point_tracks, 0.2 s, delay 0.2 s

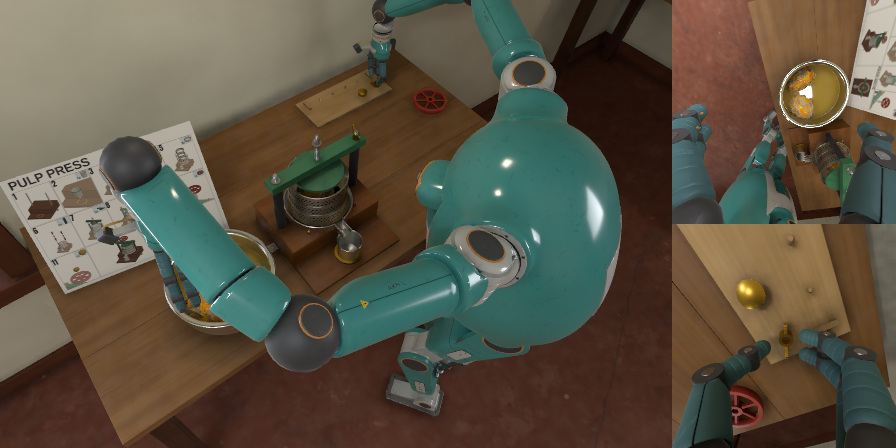R 132 -474 1596, -2 56 83, -23 -81 54, 31, tips 0 -23 144, 12 24 146, -12 24 146. L -262 57 815, -2 56 83, -38 -77 51, 126, tips 0 88 137, 12 -87 139, -12 -87 139. Base. Camera 1104, 2 -56 -83
0: (379.6, 43.9, 1.497)
1: (378.2, 81.0, 1.583)
2: (373.9, 70.8, 1.610)
3: (0.000, -0.023, 0.144)
4: (0.012, 0.024, 0.146)
5: (-0.012, 0.024, 0.146)
10: (155.6, 216.2, 0.716)
11: (167.0, 223.6, 0.853)
12: (185.9, 295.5, 0.778)
13: (0.000, 0.088, 0.137)
14: (0.012, -0.087, 0.139)
15: (-0.012, -0.087, 0.139)
base: (0.000, 0.000, 0.000)

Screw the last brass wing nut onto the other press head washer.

0: (379.0, 49.4, 1.512)
1: (377.8, 86.4, 1.597)
2: (373.1, 75.0, 1.627)
3: (0.000, -0.027, 0.146)
4: (0.012, 0.026, 0.147)
5: (-0.012, 0.026, 0.147)
10: (155.7, 216.3, 0.715)
11: (167.1, 223.7, 0.852)
12: (185.9, 295.6, 0.777)
13: (0.000, 0.087, 0.138)
14: (0.012, -0.086, 0.139)
15: (-0.012, -0.086, 0.138)
